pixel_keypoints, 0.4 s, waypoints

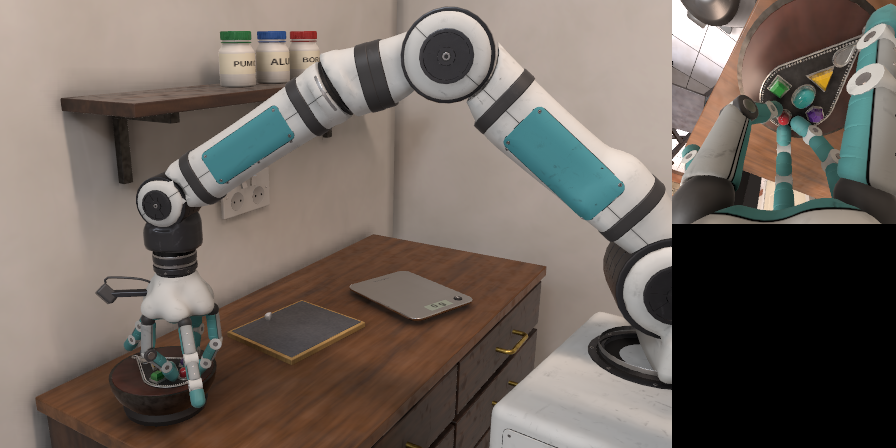R -220 207 941, 0 96 28, 76 -18 62, 17, tips 0 -16 147, 105 -34 136, 9 13 147, -10 14 147, -111 -36 131. Base. Camera 540, -1 -96 -28

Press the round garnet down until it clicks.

R342590498338710500358700497t500501500i509497492m501500500r500500500l499499499 B500500500
